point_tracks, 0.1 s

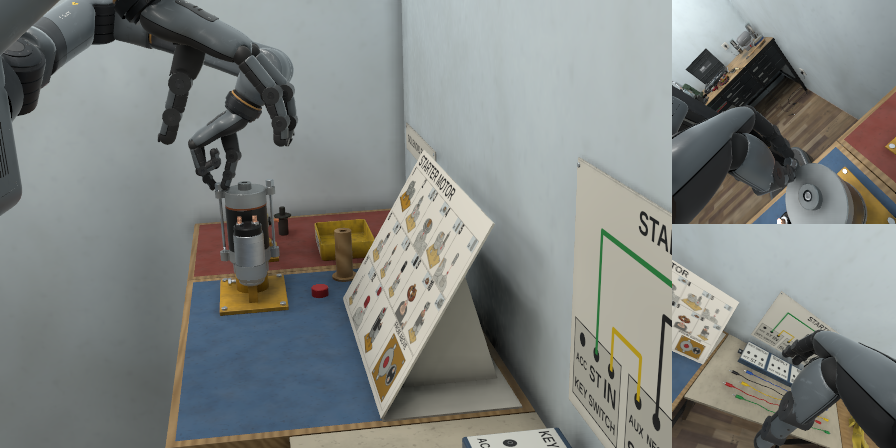R -110 -94 884, 5 95 30, 100 -2 -7, 96, tips 17 -13 122, 29 106 123, 6 107 125, -18 107 121. L -209 -73 1564, 7 95 30, 100 -5 -5, 0, tips 16 -34 123, 24 -57 124, 6 -45 64, -14 -42 57. Base. Camera 1461, -5 -95 -31
0: (214.4, 5.6, 0.847)
1: (167.8, 130.6, 0.888)
2: (282.5, 126.9, 0.880)
3: (0.017, -0.013, 0.122)
4: (0.029, 0.106, 0.123)
5: (0.006, 0.107, 0.125)
6: (-0.018, 0.107, 0.121)
10: (209.3, 114.4, 1.528)
11: (222.3, 181.2, 1.563)
12: (211.0, 181.8, 1.564)
13: (0.016, -0.034, 0.123)
14: (0.024, -0.057, 0.124)
15: (0.006, -0.045, 0.064)
16: (-0.014, -0.042, 0.057)
base: (0.000, 0.000, 0.000)

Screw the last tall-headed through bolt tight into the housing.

0: (213.6, 6.2, 0.847)
1: (167.1, 131.3, 0.888)
2: (281.8, 127.6, 0.879)
10: (208.5, 114.9, 1.526)
11: (220.7, 182.2, 1.559)
12: (210.3, 182.0, 1.564)
13: (0.020, -0.051, 0.117)
14: (0.024, -0.042, 0.118)
16: (-0.013, -0.042, 0.057)
